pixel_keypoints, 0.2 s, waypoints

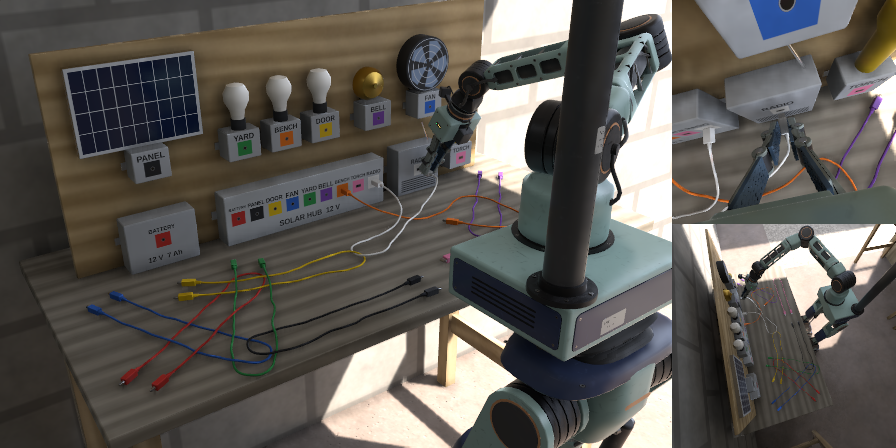R 231 -145 1701, -26 59 76, 83 -26 49, 15. Base. Camera 684, -3 -90 -43

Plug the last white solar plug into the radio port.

R608358504587410506593407501 B500500500
